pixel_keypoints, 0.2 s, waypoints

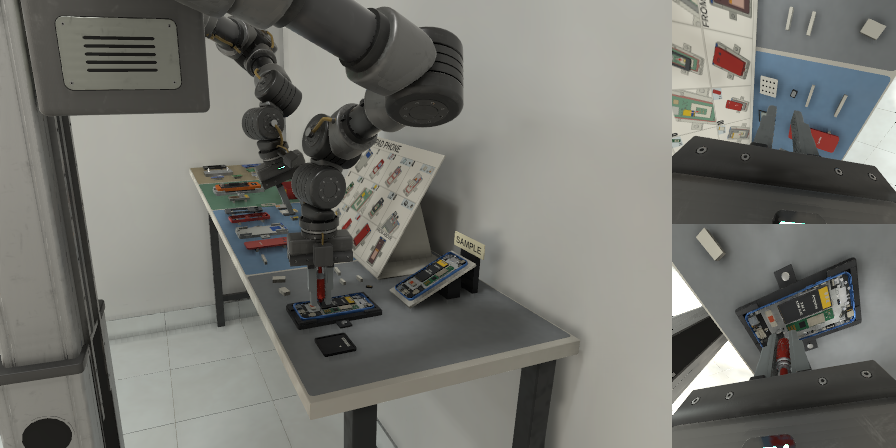R -28 134 906, 1 96 29, 98 -6 19, 15. L -94 -44 1179, 32 85 41, -90 41 -14, 22. Base. Camera 430, 0 -96 -29

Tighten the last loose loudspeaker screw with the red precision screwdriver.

R483515502479607510489611492 L441403500 B500500501
